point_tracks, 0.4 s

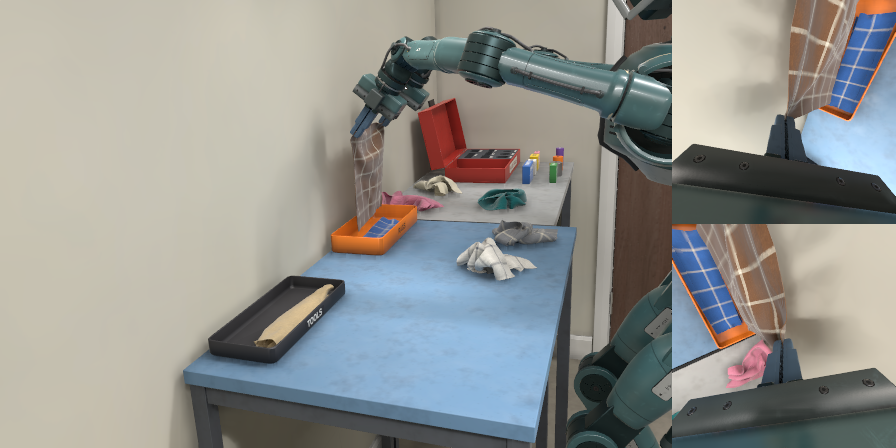R 128 -269 1676, -50 73 46, -77 -62 14, 2. L 49 -214 1486, -51 72 46, 76 63 -15, 2. Base. Camera 499, -7 -96 -28
0: (409.9, 81.0, 1.621)
1: (387.4, 122.0, 1.675)
2: (380.8, 117.0, 1.678)
10: (385.1, 87.2, 1.430)
11: (360.0, 132.8, 1.484)
12: (352.8, 127.0, 1.488)
base: (0.000, 0.000, 0.000)

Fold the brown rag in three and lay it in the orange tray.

0: (405.5, 95.5, 1.636)
1: (380.6, 133.7, 1.691)
2: (374.9, 128.7, 1.693)
10: (379.8, 103.9, 1.445)
11: (352.3, 146.3, 1.500)
12: (346.0, 140.6, 1.502)
